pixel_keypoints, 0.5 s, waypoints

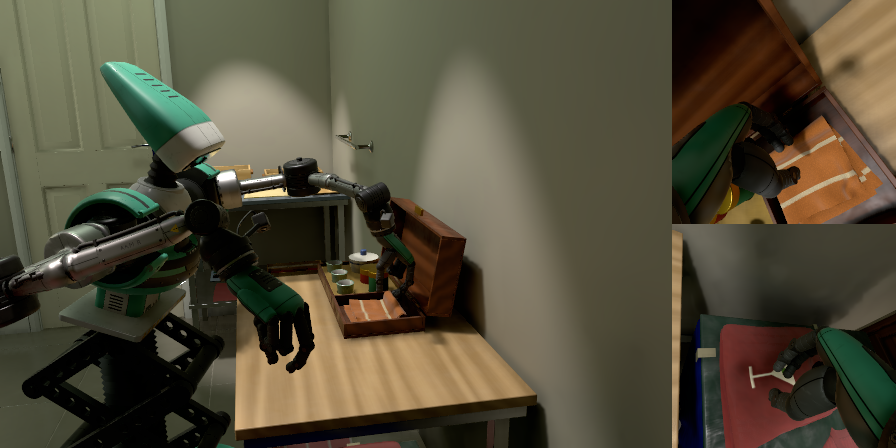R -74 188 801, 2 97 24, 89 9 -45, 20, tips 15 29 124, 24 64 125, 6 64 125, -10 40 66, -21 40 60. L 123 153 1328, -31 93 18, -94 -27 -22, 26, tips 15 -26 125, 23 -68 125, 6 -67 126, -10 -40 65, -22 -39 59. Base. Camera 547, -3 -97 -24

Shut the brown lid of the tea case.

R443577500433692501460702499t500500500i500500500m500500500r500500499l500500500 L561497490543569494559573492t500499500i500501500m500501500r500500500l500500500 B500500500
